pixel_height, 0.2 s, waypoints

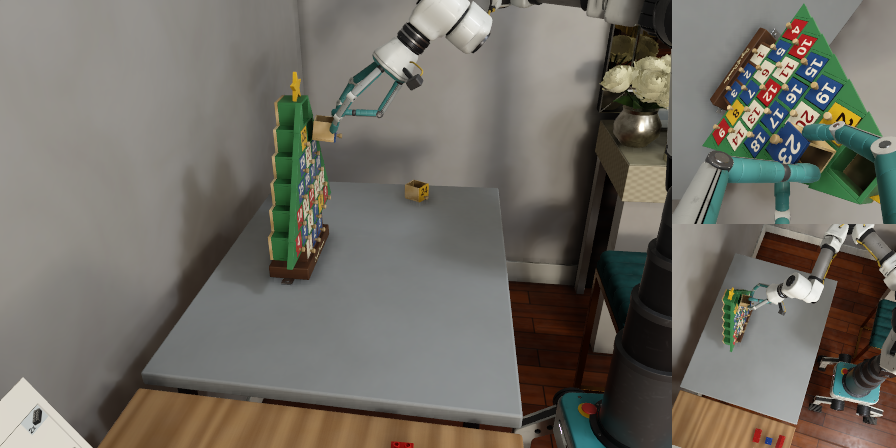R -7 363 1105, -65 76 4, -76 -65 4, 44, tips 0 30 179, 25 13 202, -25 12 202. Camera 653, -2 47 88, 100 5 0

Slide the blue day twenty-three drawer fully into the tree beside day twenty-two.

R338129283500500500485t500500500i492499498m508498498
